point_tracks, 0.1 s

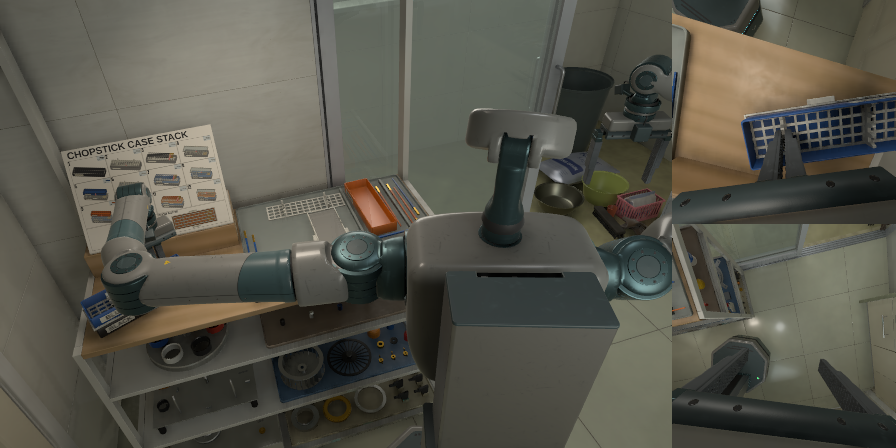R 694 -114 1163, 7 79 61, 99 0 -11, 128. L -484 142 1325, 7 79 60, -77 43 -47, 5. Base. Camera 951, -7 -79 -61
0: (631.1, 132.7, 1.090)
1: (584.3, 177.1, 1.172)
2: (647.8, 176.3, 1.155)
10: (149.7, 240.5, 1.252)
11: (158.8, 275.6, 1.319)
12: (167.2, 271.3, 1.331)
base: (0.000, 0.000, 0.000)

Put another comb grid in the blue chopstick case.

0: (631.1, 132.8, 1.090)
1: (584.3, 177.1, 1.172)
2: (647.7, 176.3, 1.156)
10: (149.5, 240.6, 1.253)
11: (156.1, 277.0, 1.315)
12: (169.5, 270.1, 1.334)
